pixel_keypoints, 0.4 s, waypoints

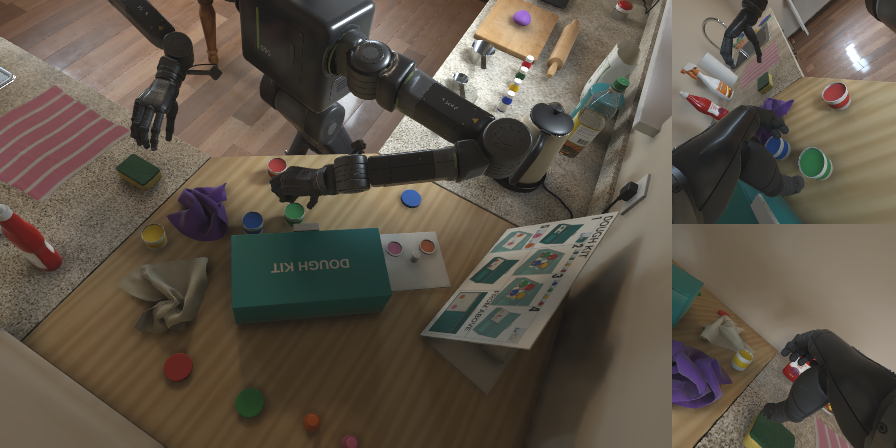R -418 -200 1049, -21 89 40, -10 39 -91, 72, tips 15 3 124, 21 91 125, 4 91 125, -12 91 122, -28 92 108. L -98 -64 1060, -22 48 85, 89 45 -2, 64, tips 15 -7 125, 24 -86 125, 7 -86 125, -10 -40 66, -21 -39 60. Base. Camera 988, 12 -52 -85

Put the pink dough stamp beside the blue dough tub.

R328298500335368503315381497t500500500i500500500m500500500r500500500l500500500 L468422427476478437444460430t500498500i500501500m500501500r500500500l501500499 B500500500
